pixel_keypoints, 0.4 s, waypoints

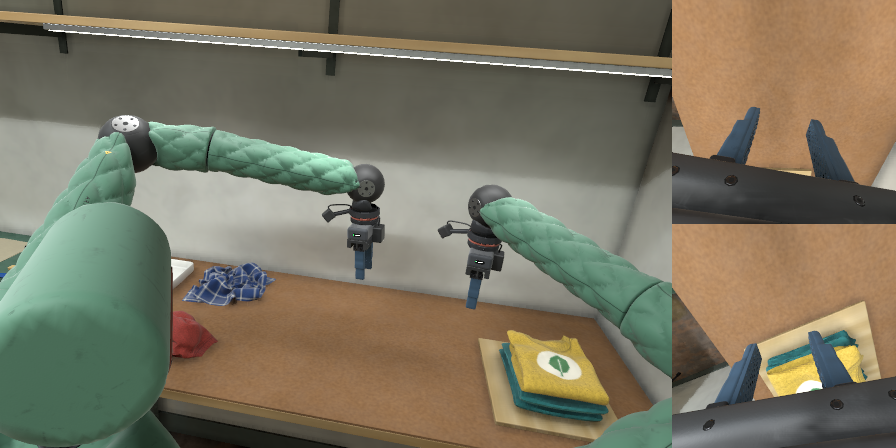R 299 159 981, -7 93 35, 35 -30 88, 50. L 66 107 1069, 1 94 34, 35 -32 88, 50. Base. Camera 680, 7 -93 -35

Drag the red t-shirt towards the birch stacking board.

R597534470583622471592600471 L466485505472549505458564507 B500500500
